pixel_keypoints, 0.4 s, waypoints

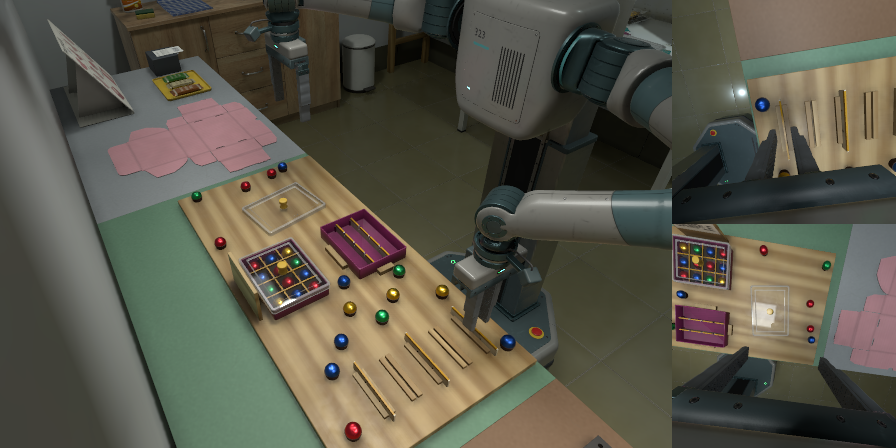R -110 -295 1174, 3 76 64, -52 -54 66, 128. L 270 182 906, 3 77 64, -85 36 -38, 26. Base. Camera 791, -3 -77 -64

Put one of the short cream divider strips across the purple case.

R450251500469339500442307500 L648574502629646502646631502 B500500500
